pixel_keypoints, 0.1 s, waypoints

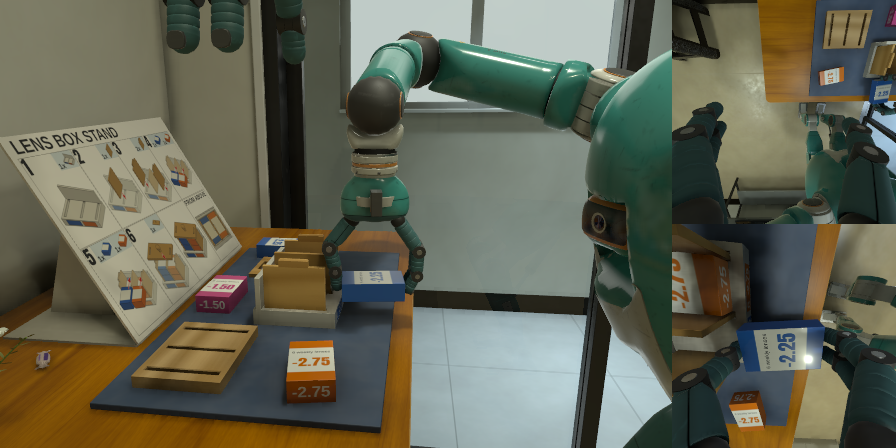R 52 77 722, 1 97 26, 100 -1 -2, 80, tips 0 -51 145, 12 46 147, -12 46 147. L -48 -117 322, 1 97 25, 21 -25 94, 126, tips 0 75 145, 12 -74 147, -12 -74 147. Base. Camera 1070, -1 -97 -25

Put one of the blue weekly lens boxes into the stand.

R523455506493581506554581506t500509500i500493500m500493500 B500500500
